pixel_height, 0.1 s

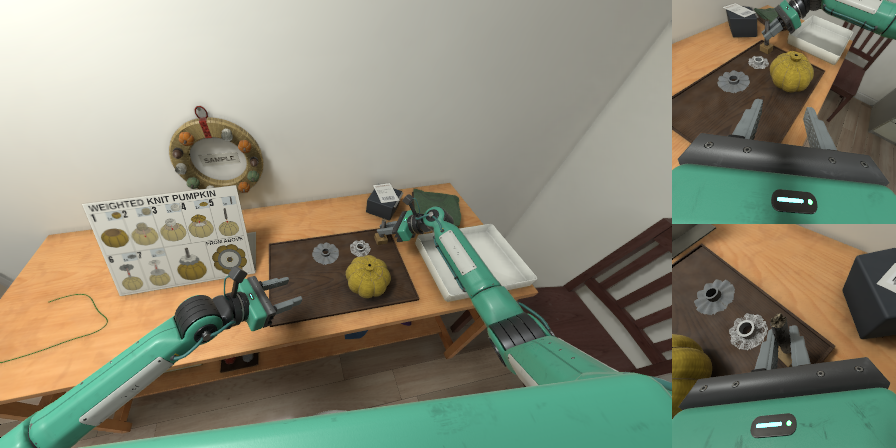R 169 691 617, -70 61 37, 47 0 88, 16. L -115 580 310, 72 44 53, 59 0 -81, 56. Base. Camera 763, 0 73 68, 100 0 0

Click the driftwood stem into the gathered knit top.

R382226089500500500484 L289290183 B500500500
